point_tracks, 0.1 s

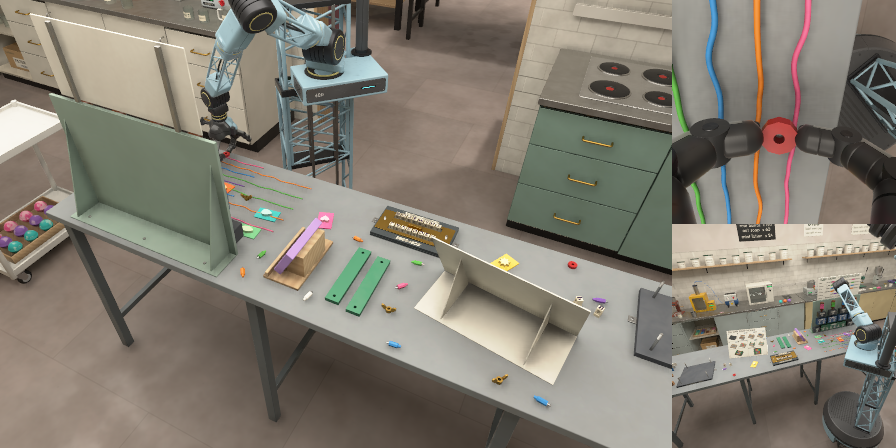R -452 -287 2076, 0 70 71, 45 -64 63, 23, tips 0 -28 157, 30 120 161, 0 19 160, -30 121 159. Base. Camera 1192, -1 -75 -66
0: (221.0, 129.3, 1.990)
1: (222.7, 156.4, 2.062)
2: (228.8, 150.7, 2.089)
3: (0.000, -0.028, 0.157)
4: (0.030, 0.120, 0.161)
5: (0.000, 0.019, 0.160)
6: (-0.030, 0.121, 0.159)
base: (0.000, 0.000, 0.000)

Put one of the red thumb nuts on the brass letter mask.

0: (223.0, 122.0, 1.950)
1: (226.1, 149.0, 2.027)
2: (229.6, 145.1, 2.045)
3: (0.000, -0.025, 0.156)
4: (0.030, 0.122, 0.159)
5: (0.000, 0.013, 0.156)
6: (-0.030, 0.123, 0.158)
